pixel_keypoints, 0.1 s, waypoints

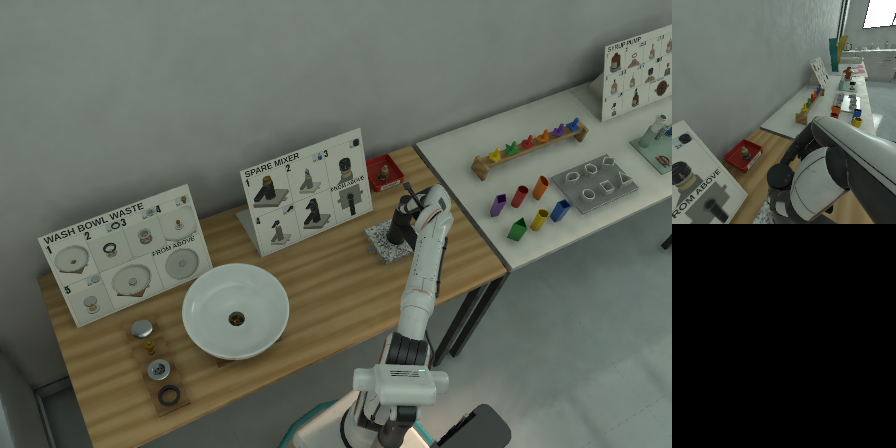R 223 -67 1965, -48 6 88, 75 -49 45, 26, tips 21 33 176, 22 97 178, 9 65 89, -15 61 80, -31 59 73. Base. Camera 1752, 11 -57 -81

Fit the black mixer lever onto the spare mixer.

R596461500568469502575463498t503530492i505468490m500500500r500500500l501500501 B500500500
